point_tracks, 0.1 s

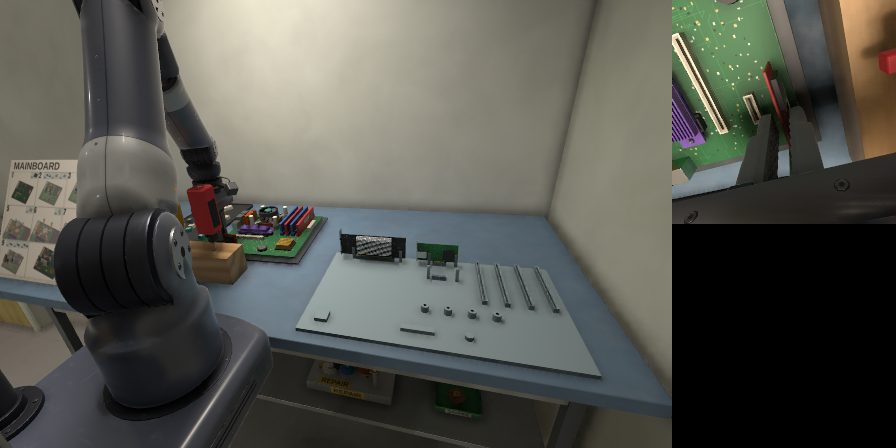R -304 27 849, 8 90 42, -25 43 -87, 13. Base. Camera 424, -7 -90 -42
0: (208.9, 190.2, 0.798)
1: (223.4, 230.4, 0.863)
2: (216.4, 236.0, 0.835)
base: (0.000, 0.000, 0.000)

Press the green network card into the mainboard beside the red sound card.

0: (208.0, 184.4, 0.792)
1: (223.3, 224.8, 0.860)
2: (214.9, 231.3, 0.826)
